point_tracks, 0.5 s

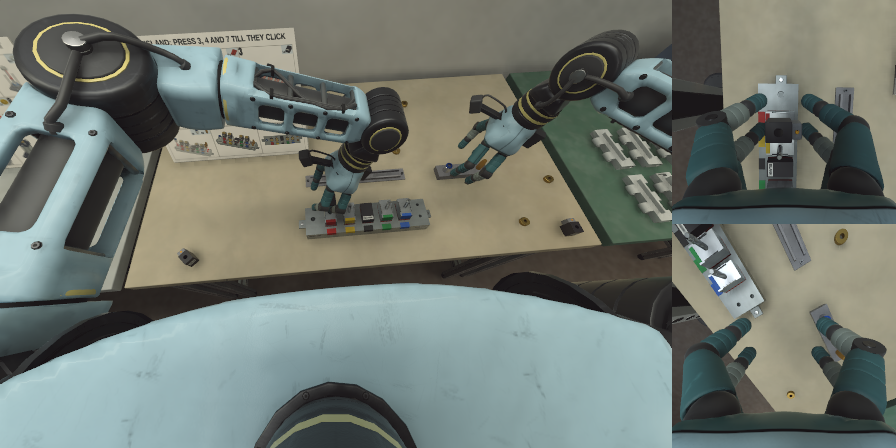R 293 -141 501, -20 30 93, 40 -84 36, 67, tips 19 -42 131, 19 42 131, -19 41 131, -19 -41 131. L -29 -61 503, -43 39 81, -9 -92 39, 34, tips 19 25 131, 19 -25 131, -19 -27 131, -19 27 131. Base. Camera 570, 0 -40 -92
0: (517.4, 121.0, 0.389)
1: (462.2, 174.9, 0.486)
2: (469.7, 146.0, 0.517)
3: (0.019, -0.042, 0.131)
4: (0.019, 0.042, 0.131)
5: (-0.019, 0.041, 0.131)
6: (-0.019, -0.041, 0.131)
10: (347.5, 163.6, 0.405)
11: (321.3, 185.7, 0.514)
12: (323.0, 206.8, 0.493)
13: (0.019, 0.025, 0.131)
14: (0.019, -0.025, 0.131)
15: (-0.019, -0.027, 0.131)
16: (-0.019, 0.027, 0.131)
base: (0.000, 0.000, 0.000)

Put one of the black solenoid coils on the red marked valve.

0: (517.4, 121.1, 0.389)
1: (462.2, 174.9, 0.486)
2: (469.7, 146.0, 0.517)
3: (0.019, -0.041, 0.131)
10: (346.6, 168.6, 0.419)
11: (321.3, 189.1, 0.527)
12: (322.9, 209.7, 0.506)
15: (-0.019, -0.012, 0.127)
16: (-0.019, 0.012, 0.127)
